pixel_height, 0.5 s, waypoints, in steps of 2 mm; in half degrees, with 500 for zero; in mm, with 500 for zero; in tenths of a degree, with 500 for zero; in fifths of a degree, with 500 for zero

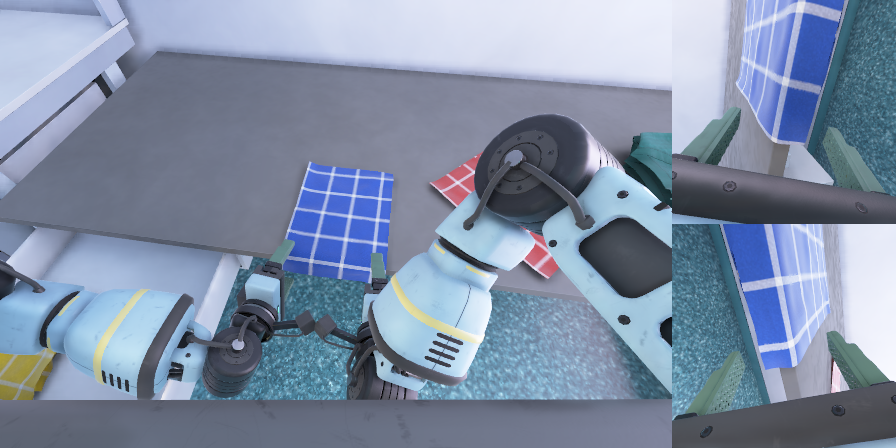R 72 515 241, 7 38 92, 2 -93 38, 85. L -94 515 270, 23 37 90, -9 93 -36, 85. Base. Head 0 54. Camera 1266, 0 81 58, 100 0 0

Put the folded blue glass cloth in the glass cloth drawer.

R375271380500500500473 L286257380500500500473 B500500500
